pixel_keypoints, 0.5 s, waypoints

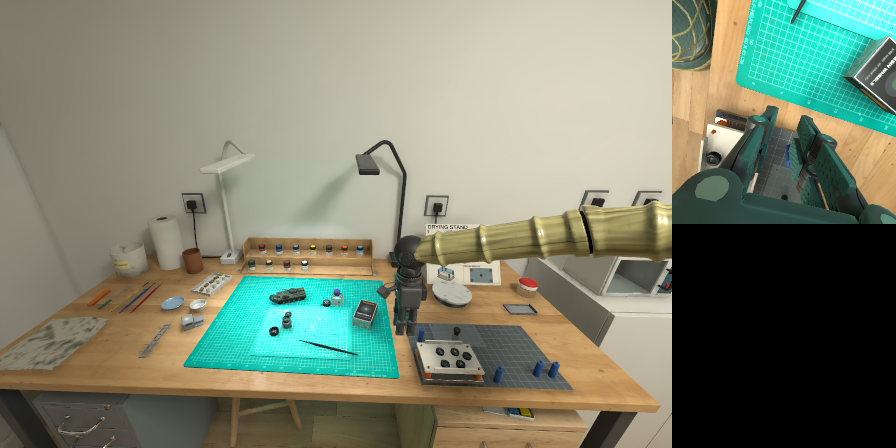R 193 287 747, 1 93 36, 3 -36 93, 26. Base. Camera 646, 0 -93 -38

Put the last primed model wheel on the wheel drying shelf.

R503581595503638592503623587 B500500500
